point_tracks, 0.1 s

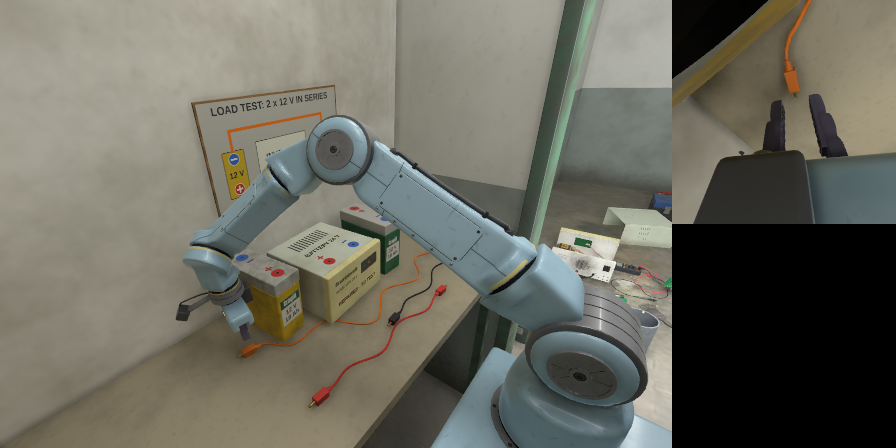R -209 223 713, 15 86 48, 55 33 -77, 26. Base. Camera 576, -6 -90 -44
0: (222.1, 282.3, 0.655)
1: (236.4, 318.9, 0.731)
2: (243.0, 330.8, 0.696)
base: (0.000, 0.000, 0.000)

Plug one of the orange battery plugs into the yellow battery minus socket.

0: (223.4, 285.3, 0.660)
1: (237.2, 321.4, 0.735)
2: (244.2, 333.2, 0.700)
